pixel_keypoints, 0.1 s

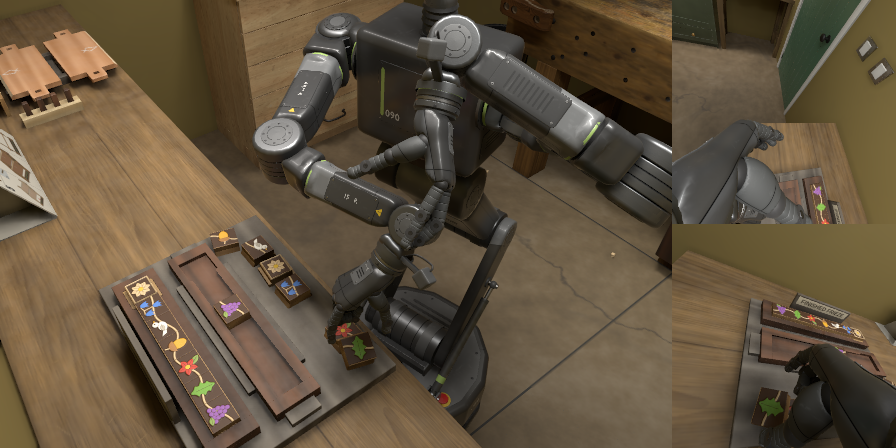R 39 188 1004, 6 83 56, -98 16 -14, 56, tips 15 -2 124, 15 95 126, 6 43 74, -10 40 66, -21 39 59. L 61 -23 755, -74 62 24, -58 -78 23, 96, tips 15 12 123, 21 -106 124, 4 -106 125, -13 -107 122, -28 -104 102. Base. Camera 942, -2 -72 -69

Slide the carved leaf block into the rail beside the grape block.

R520581501542655502500667500t500500500i500500500m500500500r500500500l500500500 L618382500519421500572524500 B500500500
